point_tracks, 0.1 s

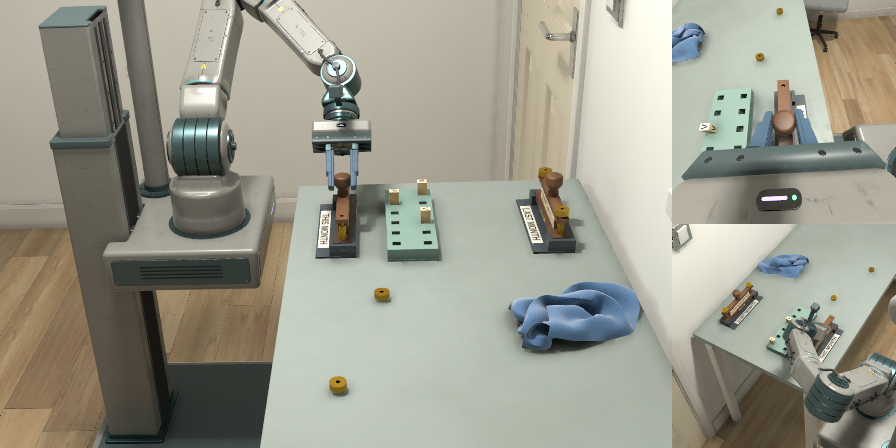R 12 -76 1672, 1 93 -37, -100 2 3, 30. Camera 1594, -4 -88 -47
0: (340.6, 124.1, 1.716)
1: (355.0, 181.3, 1.671)
2: (327.8, 181.9, 1.672)

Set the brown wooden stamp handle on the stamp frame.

0: (340.5, 126.8, 1.719)
1: (352.2, 184.3, 1.674)
2: (330.8, 184.8, 1.675)
